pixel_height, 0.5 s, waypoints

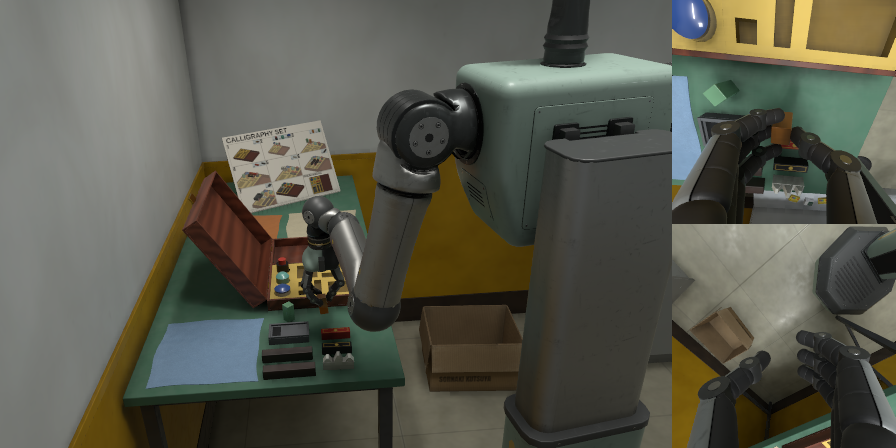R 506 701 1380, 0 100 0, -46 0 -89, 30, tips 0 -25 145, 23 23 147, 0 23 146, -23 23 146. L -63 773 1222, 0 100 0, 100 0 8, 17, tips 0 15 144, 23 -9 144, 0 -19 148, -23 -8 144. Base. Camera 858, -2 42 91, 100 4 0

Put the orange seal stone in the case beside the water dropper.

R530234157500500500499t500500500i500500499m500500500r500499499 L309271104499502507485t500492497i500499500m500515494r500499500
